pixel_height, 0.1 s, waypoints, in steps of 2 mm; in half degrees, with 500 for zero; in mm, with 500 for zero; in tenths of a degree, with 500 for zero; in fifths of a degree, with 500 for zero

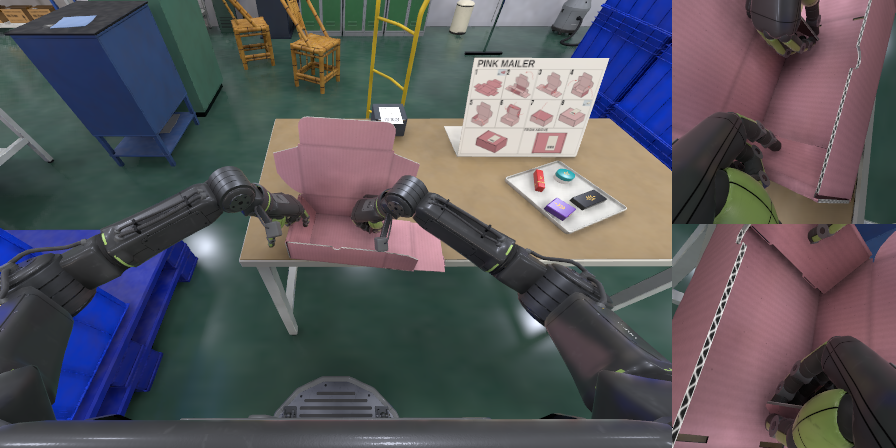R 98 576 433, 29 93 21, -87 17 46, 1, tips 16 37 124, 20 51 122, 4 55 124, -12 56 121, -28 55 109. L -118 535 389, -11 99 -2, -75 -9 -66, 60, tips 15 4 124, 15 -99 124, 6 -44 74, -9 -40 66, -21 -39 59. Base. Head 0 52. Camera 1394, 0 79 61, 100 0 0

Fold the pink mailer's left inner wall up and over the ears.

R372232401497500499499t501511497i501501501m500501501r500500500l500500500 L287230429496515501486t500490501i500511502m500500499r500500499l500500499 B500500500 E501500
